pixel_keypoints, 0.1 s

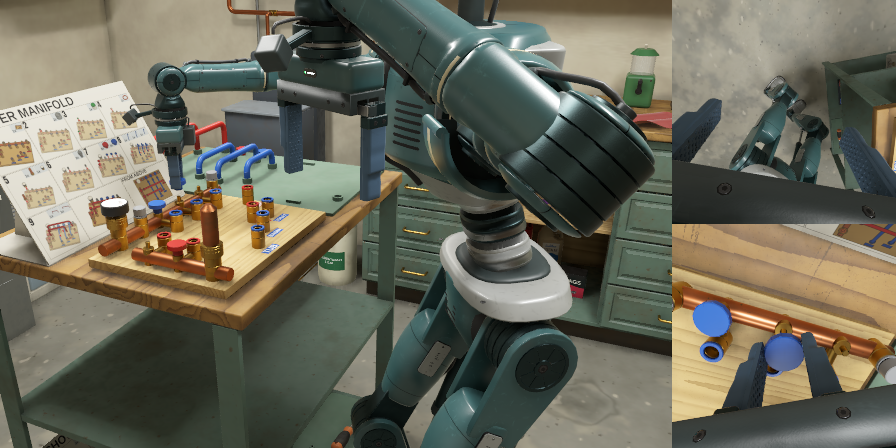R -333 -92 1362, 0 93 38, -10 -38 92, 32. L -7 -53 680, 0 93 38, -67 -28 69, 110. Base. Camera 1399, 0 -92 -39

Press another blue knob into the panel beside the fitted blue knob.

R335352501341441505343431498 L492249500 B500500500
